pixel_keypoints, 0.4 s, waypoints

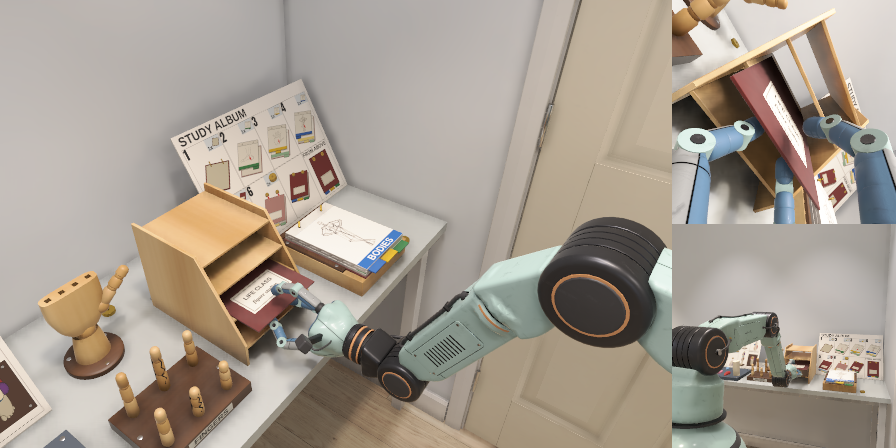R -96 139 895, -82 -31 48, 47 -84 26, 41, tips 0 -28 147, 25 14 146, -25 15 146. Base. Camera 1482, 1 -81 -59

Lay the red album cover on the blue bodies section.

R500660500438634502451601498t500511500i493497500m507496500 B500500500
